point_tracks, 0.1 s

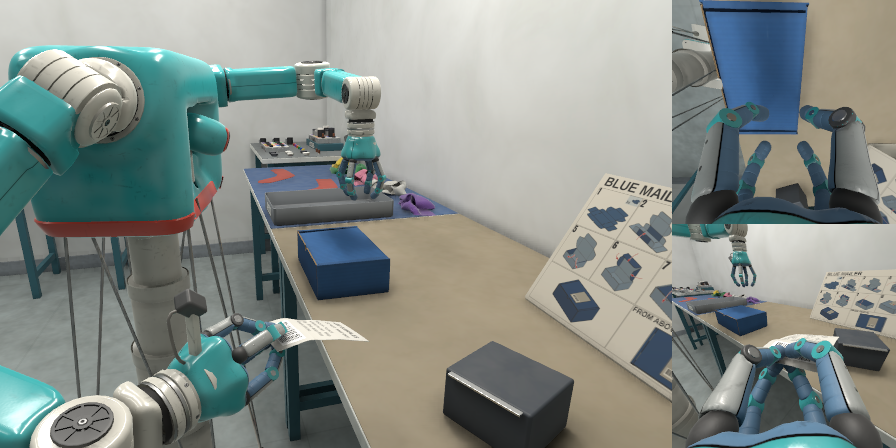R -73 129 511, 56 -24 79, 58 79 -17, 0, tips 0 -6 122, 11 0 120, 0 4 121, -8 0 118. L 56 -72 999, 1 95 30, 50 -27 83, 49, tips 0 32 123, 30 0 123, 0 -31 123, -32 0 123. Base. Camera 1229, 0 -96 -29
0: (185.8, 391.7, 0.416)
1: (267.1, 328.0, 0.513)
2: (276.8, 342.6, 0.509)
3: (0.000, -0.006, 0.122)
4: (0.011, 0.000, 0.120)
5: (0.000, 0.004, 0.121)
6: (-0.008, 0.000, 0.118)
10: (359.8, 137.1, 0.963)
11: (366.4, 187.9, 1.028)
12: (352.5, 194.2, 0.971)
13: (0.000, 0.032, 0.123)
14: (0.030, 0.000, 0.123)
15: (0.000, -0.031, 0.123)
16: (-0.032, 0.000, 0.123)
base: (0.000, 0.000, 0.000)

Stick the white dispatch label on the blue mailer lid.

0: (210.4, 353.3, 0.479)
1: (280.5, 303.3, 0.574)
2: (289.3, 316.5, 0.571)
3: (-0.002, 0.007, 0.113)
4: (0.003, 0.007, 0.116)
5: (-0.004, -0.017, 0.104)
6: (0.005, 0.000, 0.111)
10: (360.2, 137.4, 0.963)
11: (365.8, 188.5, 1.024)
12: (353.8, 194.0, 0.975)
13: (0.000, 0.025, 0.121)
14: (0.023, 0.000, 0.120)
15: (0.000, -0.023, 0.120)
16: (-0.023, 0.000, 0.121)
